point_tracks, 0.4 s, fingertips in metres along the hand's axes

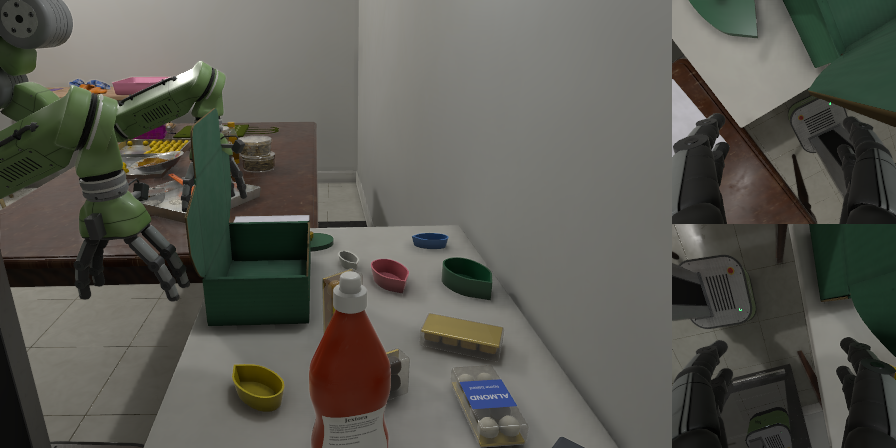R -307 93 790, 9 91 42, 98 -1 -19, 126, tips 18 -71 147, 18 72 147, -18 72 147, -18 -72 147. L -272 -56 1177, 3 96 27, -50 25 -83, 126, tips 18 74 147, 18 -74 147, -18 -74 147, -18 74 147. Base. Camera 473, -1 -93 -36
0: (111.8, 212.0, 0.740)
1: (89.6, 283.7, 0.803)
2: (177.3, 285.0, 0.776)
3 thumb: (0.018, -0.071, 0.147)
4 index: (0.018, 0.072, 0.147)
5 middle: (-0.018, 0.072, 0.147)
6 ring: (-0.018, -0.072, 0.147)
10: (209.6, 145.1, 1.144)
11: (191.3, 205.6, 1.117)
12: (236.0, 191.8, 1.238)
13 thumb: (0.018, 0.074, 0.147)
14 index: (0.018, -0.074, 0.147)
15 middle: (-0.018, -0.074, 0.147)
16 ring: (-0.018, 0.074, 0.147)
base: (0.000, 0.000, 0.000)

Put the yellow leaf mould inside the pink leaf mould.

0: (114.2, 211.0, 0.744)
1: (101.2, 282.6, 0.805)
2: (169.5, 284.0, 0.782)
3 thumb: (0.018, -0.057, 0.147)
4 index: (0.018, 0.052, 0.147)
5 middle: (-0.018, 0.052, 0.147)
6 ring: (-0.018, -0.052, 0.147)
10: (209.4, 145.5, 1.144)
11: (191.1, 206.1, 1.116)
12: (235.9, 192.1, 1.237)
